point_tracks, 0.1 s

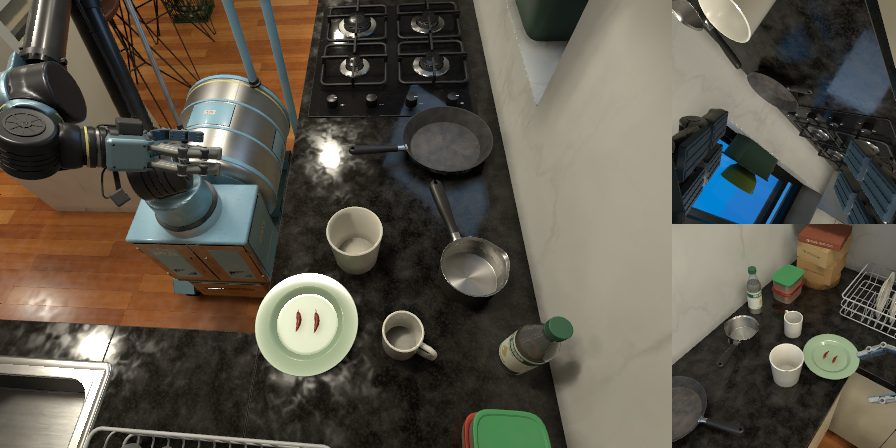R -241 -133 682, 81 -7 58, -55 -43 71, 96. Camera 803, -8 -51 -86
0: (130.6, 148.0, 0.612)
1: (214.4, 160.7, 0.641)
2: (195.2, 142.2, 0.724)

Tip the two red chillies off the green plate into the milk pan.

0: (138.3, 177.1, 0.640)
1: (215.6, 187.9, 0.666)
2: (204.1, 177.0, 0.743)
